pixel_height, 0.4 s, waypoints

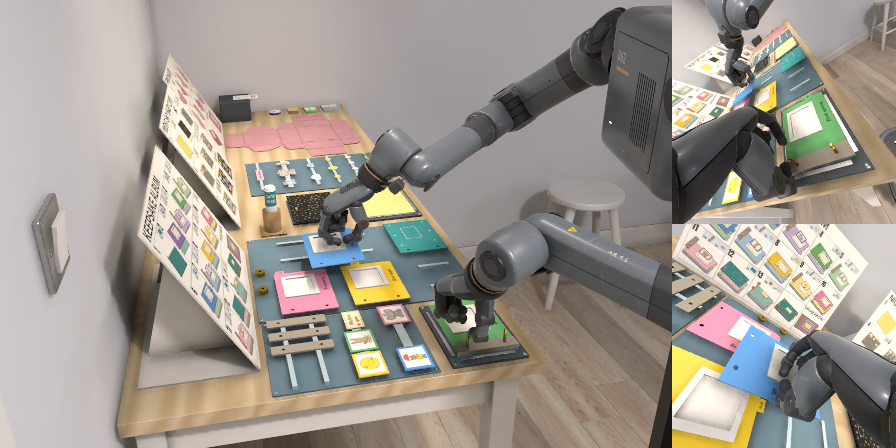R -9 593 1188, -4 100 -1, -100 -4 0, 0, tips 17 36 108, 25 54 110, 6 43 70, -13 41 62. L 188 603 883, 0 100 3, 44 3 -90, 13, tips 17 -25 108, 26 -67 109, 6 -44 73, -13 -41 64. Base. Camera 649, -1 42 91, 100 3 0

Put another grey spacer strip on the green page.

R347246054499500499500t502512494i499489493m500501499r500500499 L431327046499449499521t500514504i501486504m500500502r500500502 B500500500
